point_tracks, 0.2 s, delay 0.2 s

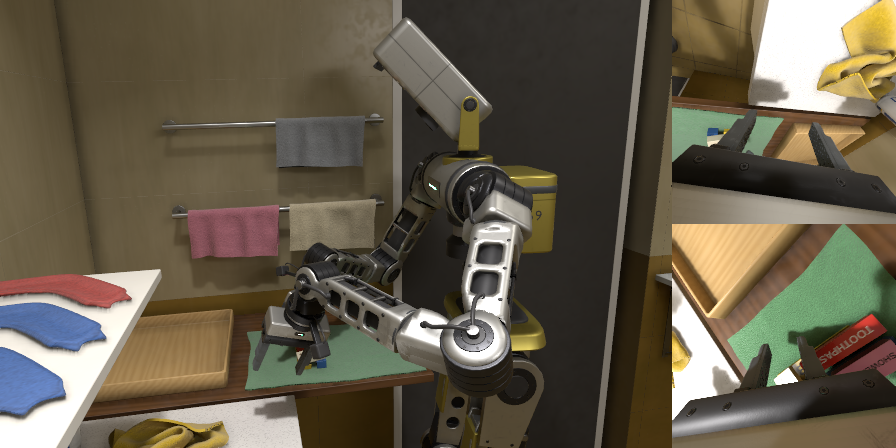R -120 267 1123, -42 90 14, 30 -1 96, 37. L -107 264 893, -37 81 46, -91 -21 -36, 73. Base. Camera 571, -3 -97 -23
0: (305.1, 291.7, 1.106)
1: (279.2, 339.3, 1.095)
2: (288.9, 333.5, 1.150)
10: (299.4, 317.8, 0.839)
11: (253.8, 361.2, 0.877)
12: (301.2, 366.5, 0.910)
base: (0.000, 0.000, 0.000)

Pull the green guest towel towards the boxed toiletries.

0: (286.4, 287.3, 1.125)
1: (263.5, 334.9, 1.120)
2: (278.6, 330.9, 1.169)
10: (285.1, 316.6, 0.872)
11: (249.7, 365.0, 0.907)
12: (292.7, 367.6, 0.932)
